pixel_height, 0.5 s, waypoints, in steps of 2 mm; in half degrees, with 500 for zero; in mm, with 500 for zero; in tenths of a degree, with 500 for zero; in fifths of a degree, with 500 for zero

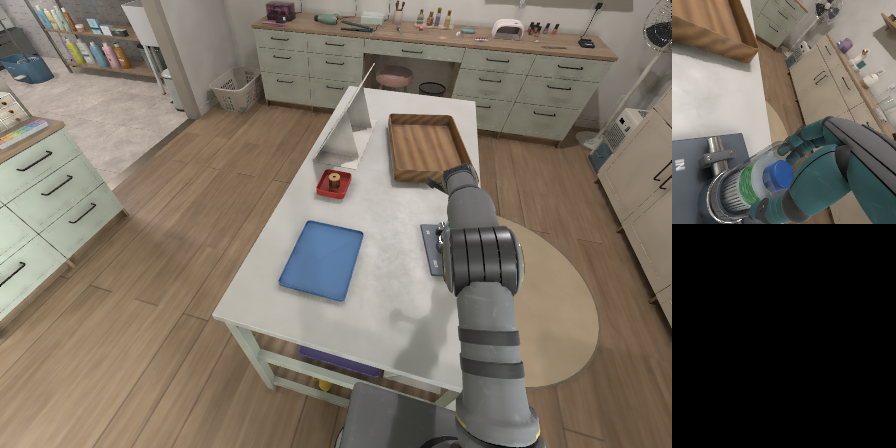R 350 606 569, -3 100 -1, 85 3 52, 52, tips 13 7 105, 18 71 105, 3 71 105. Base. Head 16 48. Camera 1554, 0 74 67, 100 0 0

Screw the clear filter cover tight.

R459217475500559497503t500498500i500503500m500502500 B500500500
